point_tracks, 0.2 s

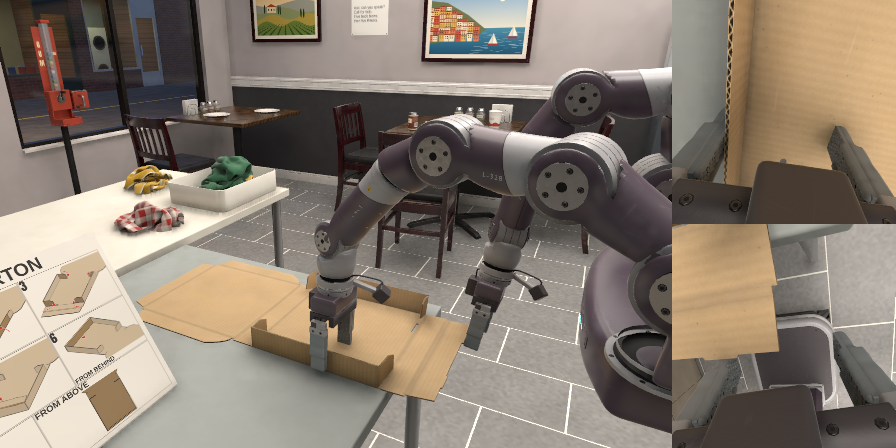R 292 227 997, -20 94 26, 45 -15 88, 92. L -7 236 909, -4 96 29, 46 -24 85, 93. Base. Camera 1344, -1 -93 -36
0: (492.7, 279.6, 0.965)
1: (470.7, 342.5, 0.948)
2: (481.2, 323.5, 1.046)
10: (333.8, 290.2, 0.874)
11: (344.7, 335.1, 0.957)
12: (316.4, 363.1, 0.861)
base: (0.000, 0.000, 0.000)

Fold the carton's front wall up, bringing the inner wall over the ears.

0: (490.4, 270.3, 0.964)
1: (467.8, 332.8, 0.945)
2: (478.9, 315.8, 1.043)
10: (335.4, 294.6, 0.880)
11: (345.5, 340.7, 0.960)
12: (317.2, 367.4, 0.862)
